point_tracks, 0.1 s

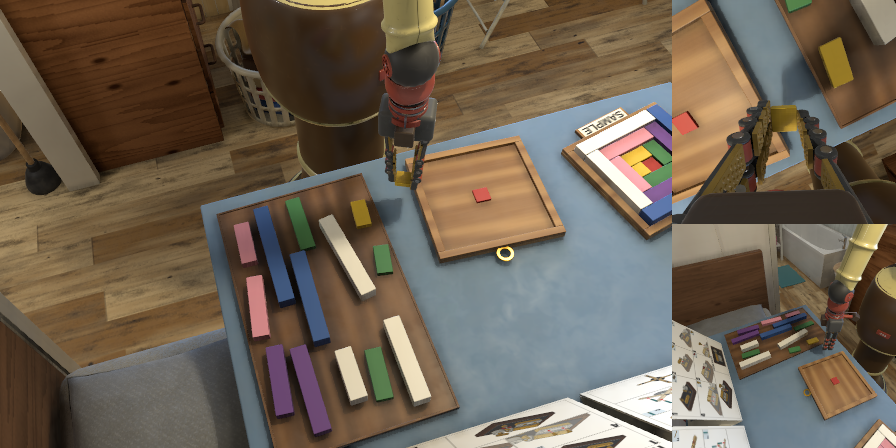R 126 -95 1201, 5 55 84, -98 -13 14, 28. Camera 1046, -6 -55 -84
0: (405.7, 128.5, 1.101)
1: (415.9, 173.4, 1.198)
2: (389.8, 170.3, 1.205)

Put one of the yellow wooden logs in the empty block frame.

0: (442.3, 131.1, 1.099)
1: (448.2, 173.8, 1.199)
2: (426.4, 174.9, 1.200)
